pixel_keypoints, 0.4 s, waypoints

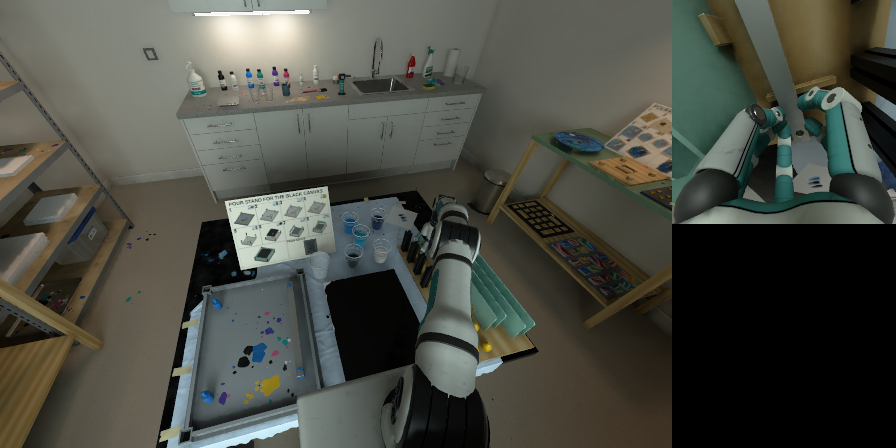R 414 106 1153, 0 71 70, -52 -59 61, 19, tips 0 -9 147, 32 -5 145, 23 24 146, -6 9 148, -4 -1 145. Base. Camera 915, 0 -72 -70

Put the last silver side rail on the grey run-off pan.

R598504496593535500588530493t500526481i464507480m475473480r522469467l529508472 B500500500
